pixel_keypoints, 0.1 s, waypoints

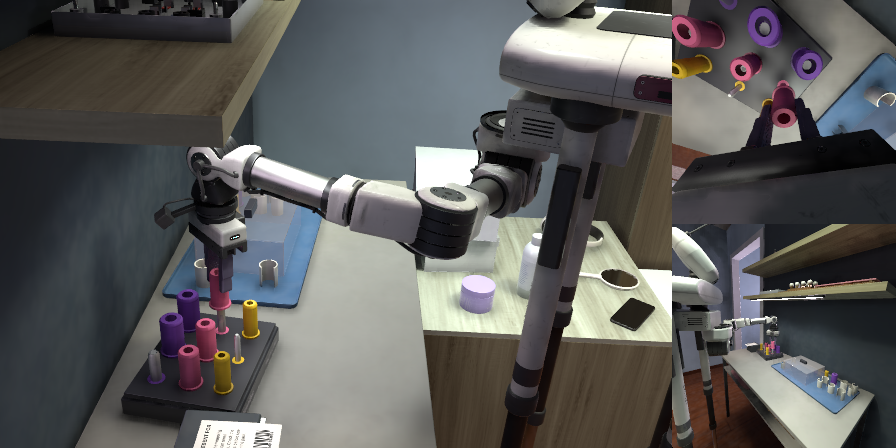R -198 94 1159, -4 89 46, -63 -38 68, 31. Base. Camera 1555, 3 -89 -46

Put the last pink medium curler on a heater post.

R380507510390607513378591507 B500500500
